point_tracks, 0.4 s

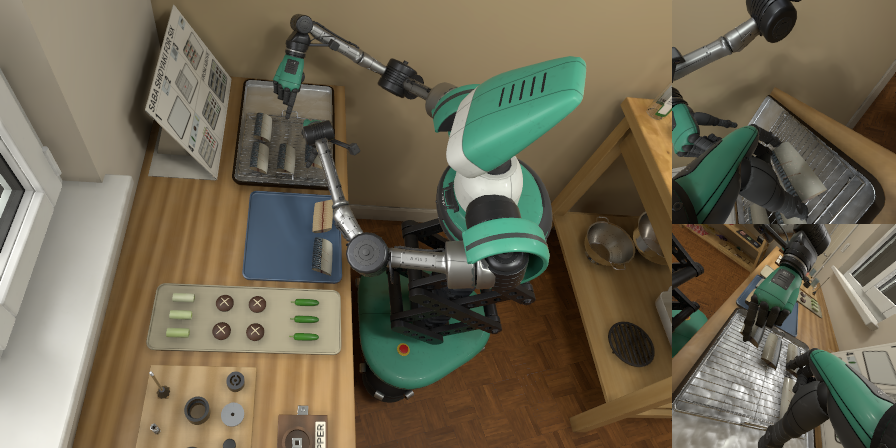R -129 -362 1495, -13 52 84, -23 81 -54, 71, tips 15 -12 123, 16 103 125, 6 44 75, -10 40 66, -22 39 60. L -65 -214 1456, -31 46 83, -23 81 -54, 59, tips 16 4 125, 15 -96 126, 6 -45 63, -10 -43 56, -22 -42 51. Base. Camera 1191, 12 -53 -84
0: (293.9, 69.9, 1.394)
1: (295.6, 91.1, 1.519)
2: (287.3, 111.9, 1.470)
3: (0.015, -0.012, 0.123)
4: (0.016, 0.103, 0.125)
5: (0.006, 0.044, 0.075)
6: (-0.010, 0.040, 0.066)
7: (-0.022, 0.039, 0.060)
10: (324.7, 123.4, 1.356)
11: (309.0, 159.5, 1.434)
12: (316.0, 139.5, 1.477)
13: (0.016, 0.004, 0.125)
14: (0.015, -0.096, 0.126)
15: (0.006, -0.045, 0.063)
16: (-0.010, -0.043, 0.056)
17: (-0.022, -0.042, 0.051)
base: (0.000, 0.000, 0.000)

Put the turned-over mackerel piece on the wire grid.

0: (293.8, 69.9, 1.394)
1: (295.6, 91.1, 1.519)
2: (287.3, 112.0, 1.470)
4: (0.016, 0.105, 0.124)
5: (0.006, 0.044, 0.074)
10: (323.8, 128.6, 1.373)
11: (308.8, 162.1, 1.455)
12: (314.4, 146.0, 1.490)
13: (0.016, -0.014, 0.127)
14: (0.015, -0.080, 0.128)
15: (0.006, -0.045, 0.064)
16: (-0.010, -0.044, 0.055)
